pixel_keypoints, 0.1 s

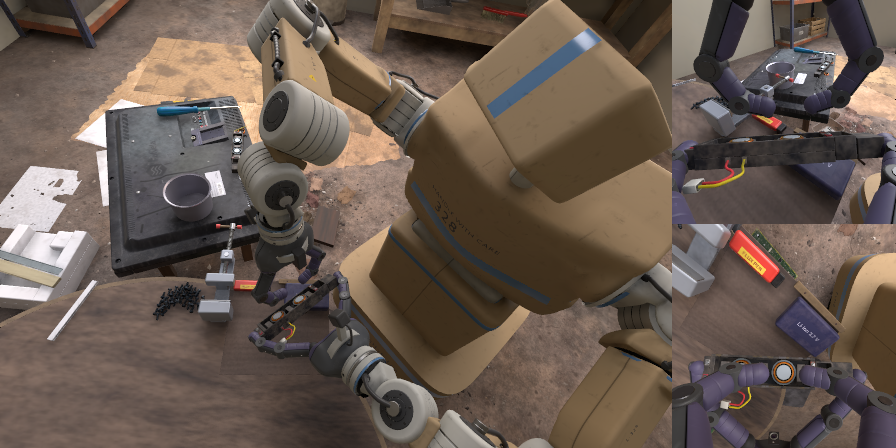R -71 109 547, 1 69 73, 74 -49 45, 25, tips 0 -21 130, 0 20 131. L -66 135 553, -64 -39 67, 76 -48 45, 126, tips 0 88 137, 0 -85 138. Camera 1121, 13 -57 -82

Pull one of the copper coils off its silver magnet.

R451536509447616505470590509t500500500i500499500 L506686500t500465512i500555510
